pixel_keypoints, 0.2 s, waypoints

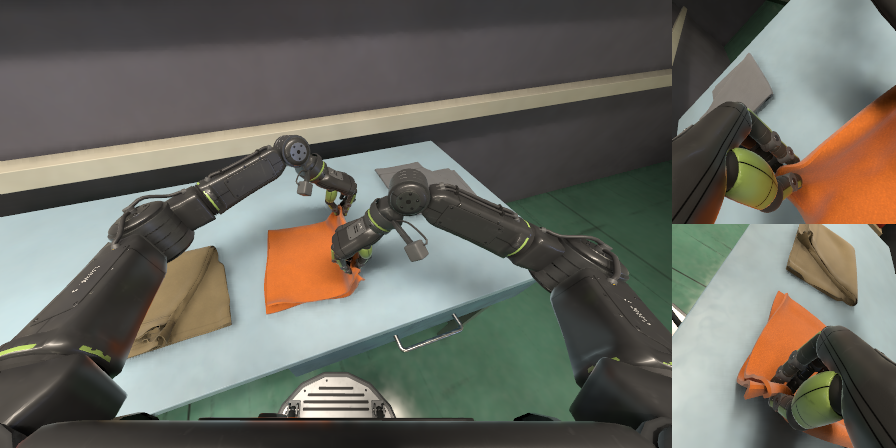R 37 100 516, 8 65 76, -99 16 -4, 3, tips 14 35 124, 21 53 126, 2 53 125, -13 49 122, -27 49 109. L 20 -38 632, 6 65 76, -99 15 -5, 3, tips 16 -30 124, 22 -49 125, 3 -46 125, -13 -47 122, -28 -49 109. Base. Head 0 49. Camera 1377, 0 -66 -75

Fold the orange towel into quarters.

R472515449492561455485563459t507541478i498477488m502488494r500498499l499501500 L471424461482476467487474464t505458479i496524488m503511494r500500500l500500500 B500500500 E500500
